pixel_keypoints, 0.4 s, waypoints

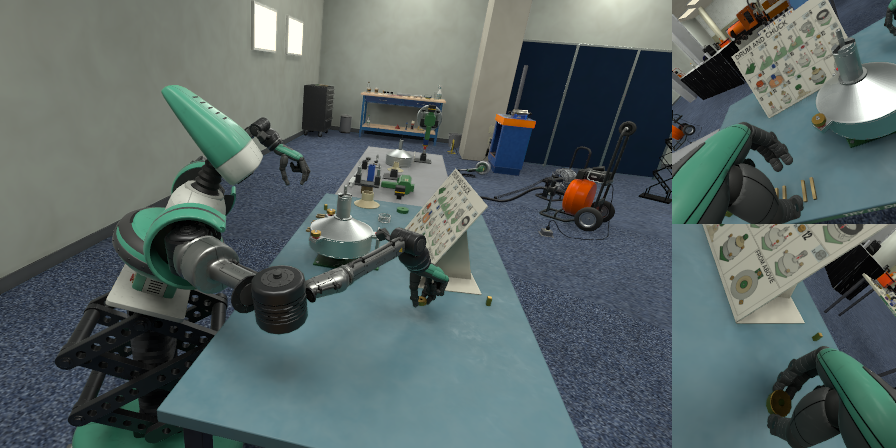R 221 196 1030, -7 92 37, 80 -17 57, 22, tips 15 28 124, 24 65 126, 6 64 125, -10 40 61, -21 40 55. L -147 -152 1418, 6 96 28, -100 6 0, 36, tips 15 -21 124, 23 -72 125, 6 -72 125, -10 -40 66, -21 -39 60. Base. Camera 598, 8 -93 -37

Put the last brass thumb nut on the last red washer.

R578503558569565558574561553t501512497i498492498m500495498r500501496l500501497 L455384500452436500465434500t500500500i500500500m500499500r500500500l500500499 B500500500
